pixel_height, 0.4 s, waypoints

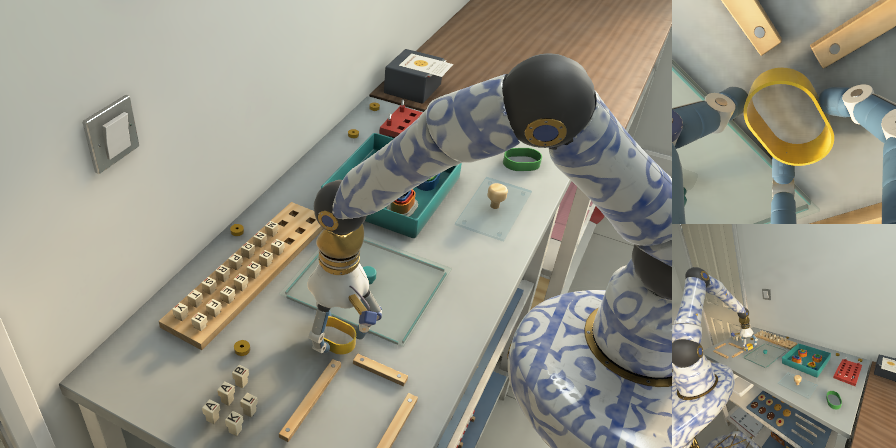R 14 837 748, -1 100 1, -100 -1 4, 55, tips 0 -35 147, 31 18 147, -31 18 146. Base. Camera 864, 1 64 77, 100 -2 0

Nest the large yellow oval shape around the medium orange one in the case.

R351279079500533499485t500504499i496498499m504498499 B500500500
